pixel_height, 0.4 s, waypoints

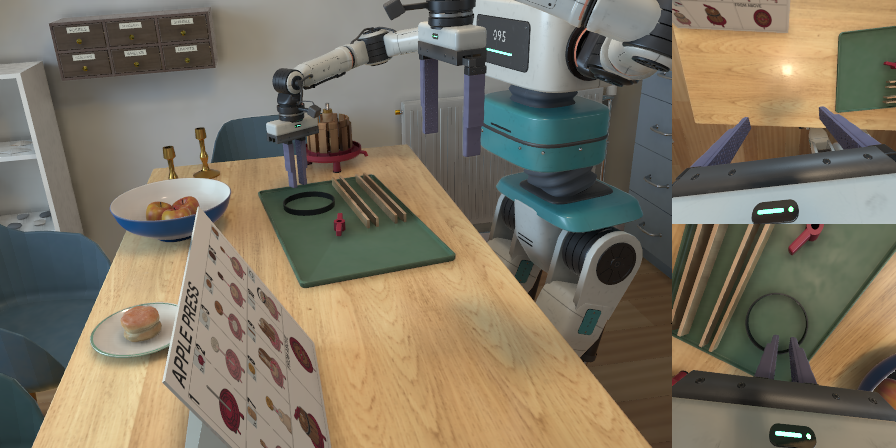R -135 563 1596, 0 100 0, -78 0 -62, 20. L 158 284 971, 0 100 0, -30 0 95, 128. Base. Camera 640, -3 40 92, 100 6 0

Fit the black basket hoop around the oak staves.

R286196050499501501500 L449135356500500500500 B500500500
